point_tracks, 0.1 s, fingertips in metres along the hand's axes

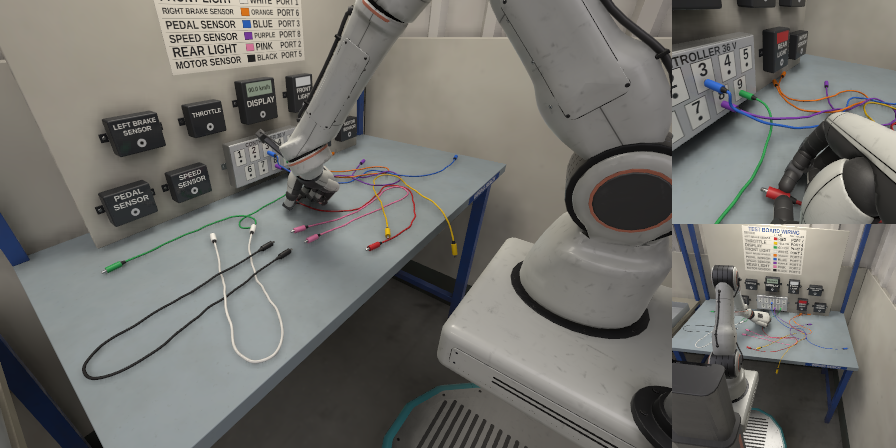R -115 -59 911, -42 61 67, 51 -45 73, 0, tips 23 52 155, 26 78 157, 9 64 88, -15 61 79, -32 60 72. Base. Camera 422, -2 -86 -52
0: (309.7, 170.9, 0.831)
1: (291.6, 203.4, 0.904)
2: (295.9, 200.5, 0.919)
3 thumb: (0.023, 0.052, 0.155)
4 index: (0.026, 0.078, 0.157)
5 middle: (0.009, 0.064, 0.088)
6 ring: (-0.015, 0.061, 0.079)
7 little: (-0.032, 0.060, 0.072)
base: (0.000, 0.000, 0.000)

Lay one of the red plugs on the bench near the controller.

0: (309.6, 171.9, 0.833)
1: (291.7, 204.2, 0.906)
2: (296.0, 201.3, 0.921)
3 thumb: (0.026, 0.062, 0.150)
4 index: (0.028, 0.068, 0.151)
5 middle: (0.009, 0.065, 0.088)
6 ring: (-0.015, 0.062, 0.079)
7 little: (-0.031, 0.060, 0.071)
